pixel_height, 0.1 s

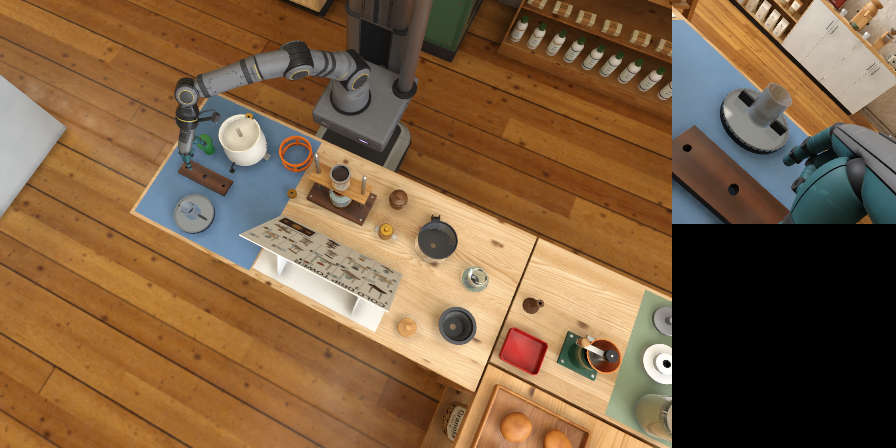R -468 1249 584, 7 100 -4, -47 0 -88, 50, tips 13 -3 104, 14 83 106, 5 37 73. Base. Camera 1346, -3 96 28, 100 3 0

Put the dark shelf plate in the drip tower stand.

R196155097500500500531t500492499i504506499m499550532 B500500500
